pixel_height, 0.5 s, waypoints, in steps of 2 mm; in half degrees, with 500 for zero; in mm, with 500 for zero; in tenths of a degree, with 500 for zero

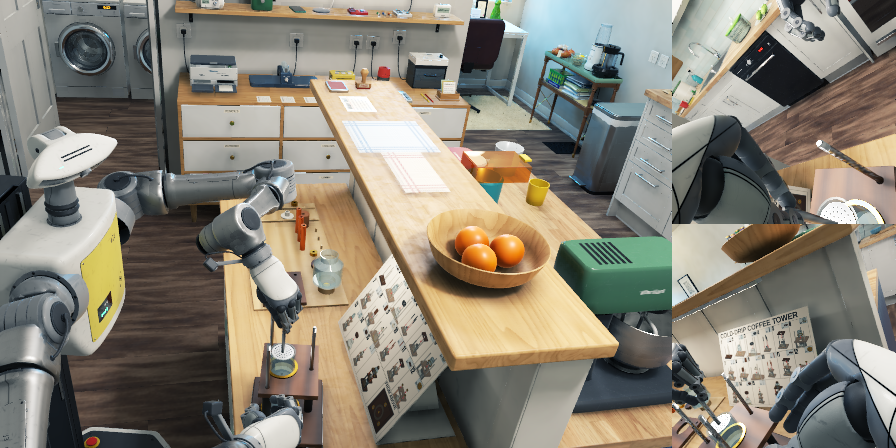R -57 798 720, -27 50 82, 95 0 31, 19, tips 16 33 134, 25 69 135, 6 68 135, -11 69 131. L -42 817 961, 21 97 15, -66 3 75, 0, tips 17 -41 134, 17 -60 136, 7 -49 68, -11 -47 60. Base. Camera 1888, 4 50 86, 100 -8 0

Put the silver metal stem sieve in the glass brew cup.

R264406545500500500501t500500500i500500500m500500500r500500500 L282328529t501491497i502510497m500500500r500500500 B500500500
